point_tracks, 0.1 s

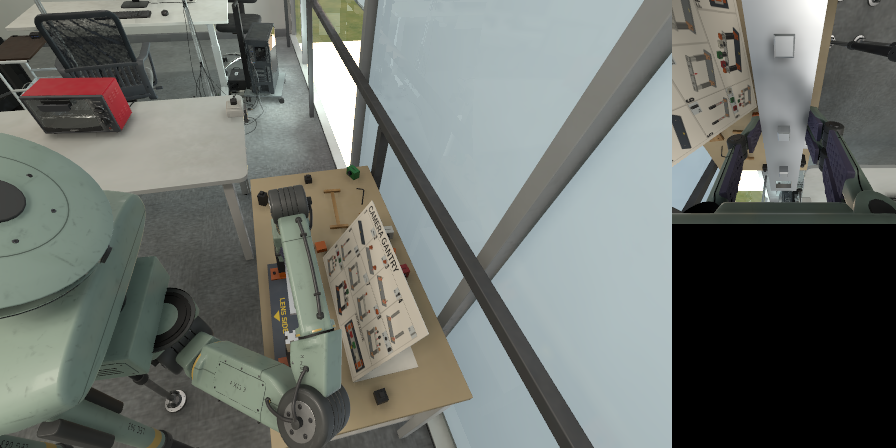R -112 68 833, -8 43 90, -98 13 -15, 53. Base. Camera 939, 4 -65 -76
0: (290.4, 230.0, 0.725)
1: (306.4, 246.8, 0.838)
2: (278.6, 250.7, 0.827)
base: (0.000, 0.000, 0.000)

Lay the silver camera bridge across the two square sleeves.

0: (281.6, 250.8, 0.700)
1: (297.3, 265.7, 0.813)
2: (271.9, 269.5, 0.802)
